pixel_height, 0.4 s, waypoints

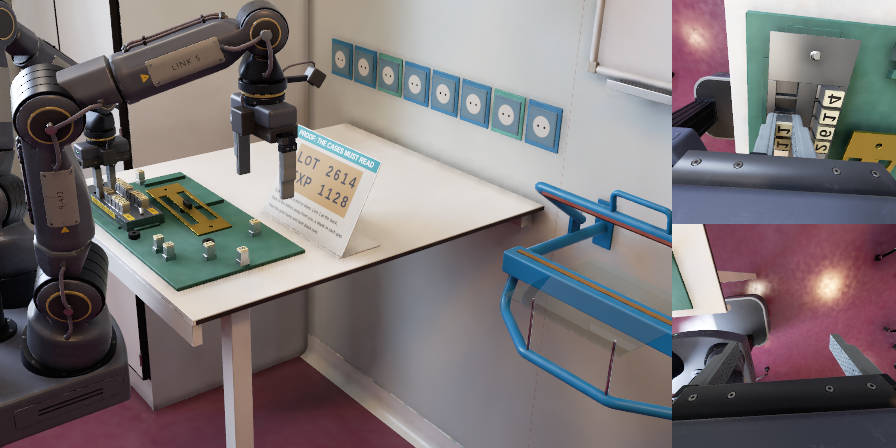R -100 481 1240, 0 100 0, 60 0 -80, 110. L -516 770 1886, 0 100 0, 80 0 60, 17. Base. Camera 818, 1 41 91, 100 -1 0

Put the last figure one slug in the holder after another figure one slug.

R263177338 L105191048500500500511
